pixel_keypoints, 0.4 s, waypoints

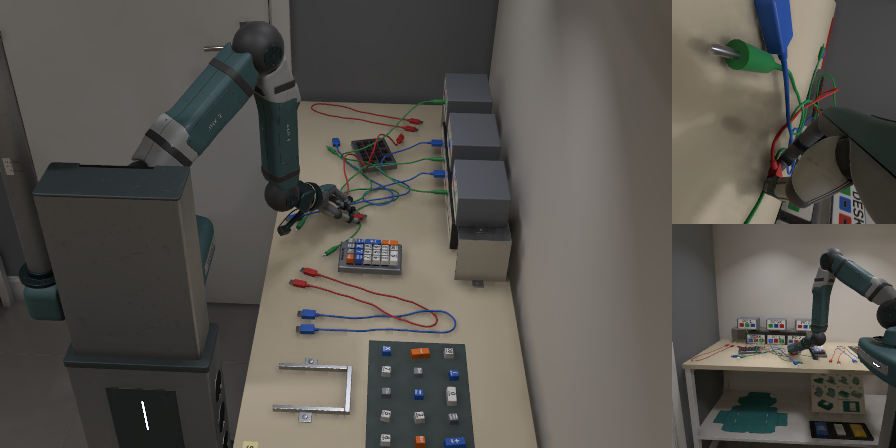R 44 -19 1977, 80 50 33, 5 -60 80, 3, tips 15 33 125, 16 58 126, 7 44 65. Base. Camera 1184, 0 -80 -60

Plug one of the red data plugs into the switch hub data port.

R477431491517474492518468490t501515495i502483494m500501498 B500500500
